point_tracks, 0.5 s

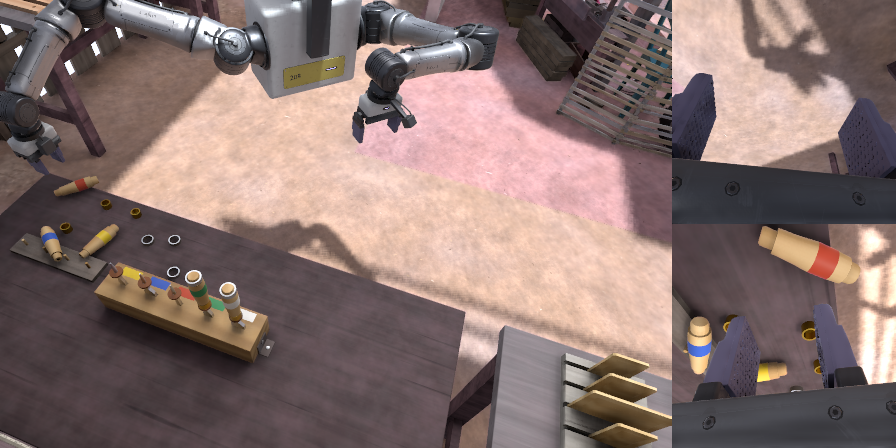R -768 -164 1135, -6 61 79, 41 -71 57, 43. L 102 -242 1092, -6 61 79, -89 33 -32, 94. Base. Camera 983, 6 -61 -79
0: (24.9, 126.4, 1.040)
1: (38.5, 169.2, 1.116)
2: (57.5, 154.5, 1.153)
10: (381.4, 88.9, 0.998)
11: (355.2, 134.7, 1.074)
12: (393.3, 123.5, 1.111)
base: (0.000, 0.000, 0.000)

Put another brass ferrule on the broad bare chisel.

0: (76.2, 158.9, 1.092)
1: (91.6, 198.8, 1.167)
2: (96.8, 182.1, 1.206)
10: (381.4, 88.9, 0.998)
11: (355.2, 134.7, 1.074)
12: (393.2, 123.5, 1.111)
